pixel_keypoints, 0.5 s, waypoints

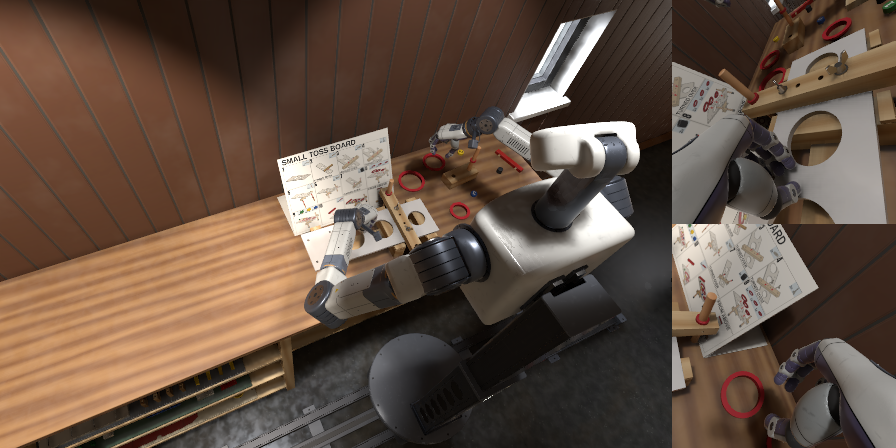R 379 -256 1548, -6 54 84, -90 -40 19, 32, tips 15 23 124, 24 71 125, 6 71 125, -10 40 66, -21 39 60. L 110 11 1533, 0 47 88, -59 71 -38, 13, tips 15 -32 124, 21 -61 126, 4 -61 125, -13 -62 122, -27 -64 109. Base. Camera 1362, 6 -54 -84

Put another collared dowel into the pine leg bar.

R644343537641384532626373536t500500500i500499500m500500500r500500500l500500500 L532481505526512503533499506t498507502i500500499m500500499r500500500l500500500 B500500500
